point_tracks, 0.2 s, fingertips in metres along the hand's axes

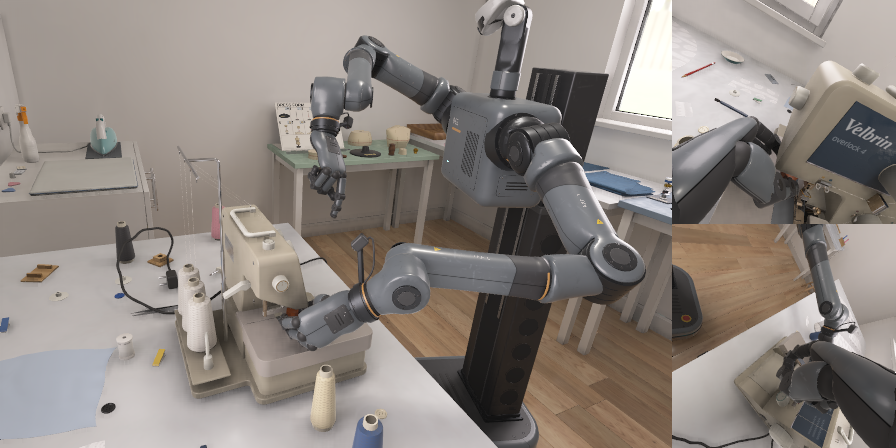R -44 -63 960, -47 79 40, 50 61 -61, 0, tips 35 77 95, 30 110 121, 6 40 65, -13 38 60. L -78 167 764, -56 19 81, 67 -48 57, 9, tips 16 -25 124, 24 -56 124, 6 -45 63, -14 -43 57. Base. Camera 1312, 6 -92 -38
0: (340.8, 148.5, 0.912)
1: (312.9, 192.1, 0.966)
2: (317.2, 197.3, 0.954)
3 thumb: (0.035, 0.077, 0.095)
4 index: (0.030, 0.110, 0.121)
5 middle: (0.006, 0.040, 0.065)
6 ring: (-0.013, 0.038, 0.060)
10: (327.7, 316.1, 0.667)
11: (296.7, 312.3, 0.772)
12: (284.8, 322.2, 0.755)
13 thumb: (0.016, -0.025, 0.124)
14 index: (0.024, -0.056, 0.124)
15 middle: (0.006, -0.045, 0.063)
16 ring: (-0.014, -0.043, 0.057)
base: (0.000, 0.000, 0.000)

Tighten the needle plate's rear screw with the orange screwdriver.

0: (340.7, 148.6, 0.912)
1: (312.8, 192.3, 0.966)
2: (317.1, 197.4, 0.954)
3 thumb: (0.035, 0.077, 0.094)
4 index: (0.029, 0.110, 0.120)
10: (330.1, 315.7, 0.671)
11: (294.9, 314.2, 0.771)
12: (287.1, 321.2, 0.759)
13 thumb: (0.019, -0.052, 0.116)
14 index: (0.022, -0.036, 0.114)
15 middle: (0.006, -0.045, 0.064)
